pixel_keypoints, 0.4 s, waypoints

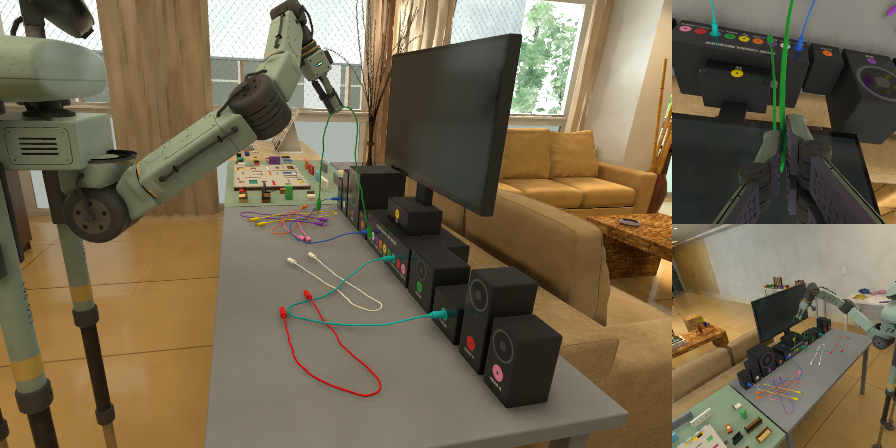R -2 -322 1121, 46 75 47, -39 -29 87, 3. Base. Camera 487, 4 -95 -32

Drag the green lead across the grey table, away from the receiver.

R469323443486390448483390442 B500500500
